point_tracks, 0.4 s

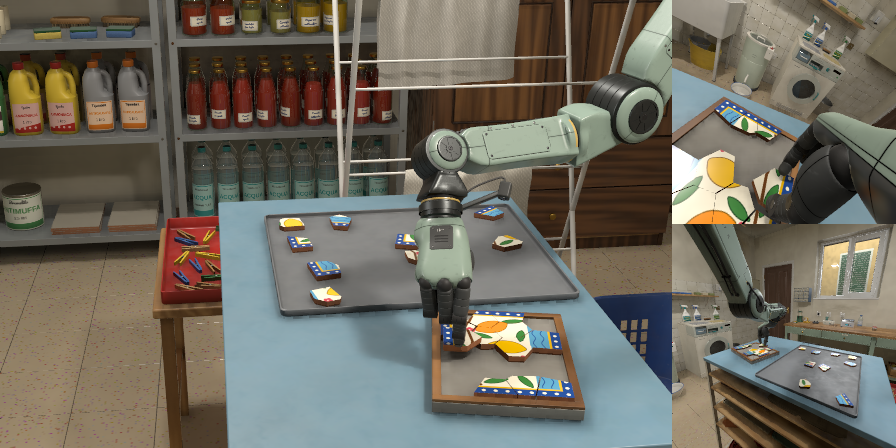R 183 155 1412, 11 92 37, -15 38 -91, 17, tips 19 31 149, 21 79 150, 8 53 76, -14 51 68. Base. Camera 758, 1 -92 -39
0: (452.4, 253.4, 1.368)
1: (457.9, 320.7, 1.429)
2: (457.0, 332.6, 1.396)
3: (0.019, 0.031, 0.149)
4: (0.021, 0.079, 0.150)
5: (0.008, 0.053, 0.076)
6: (-0.014, 0.051, 0.068)
base: (0.000, 0.000, 0.000)

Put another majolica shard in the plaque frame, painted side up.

0: (450.5, 259.5, 1.373)
1: (457.2, 328.6, 1.427)
2: (456.7, 335.7, 1.407)
3: (0.021, 0.050, 0.144)
4: (0.023, 0.061, 0.144)
